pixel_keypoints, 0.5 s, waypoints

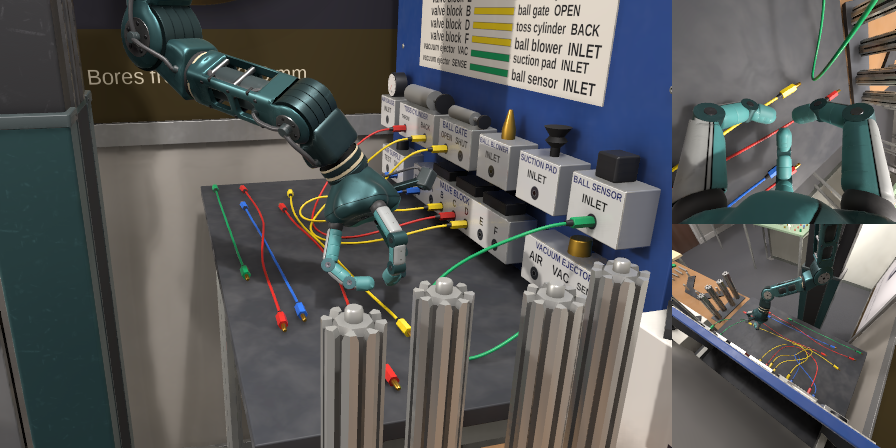R 62 79 763, 26 94 -21, -58 -2 -82, 22, tips 0 -19 136, 17 10 136, -17 10 136. Base. Camera 375, 1 -94 -34

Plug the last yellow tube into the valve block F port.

R539493475572626486555634480t500499500i500500500m500500500 B500500500
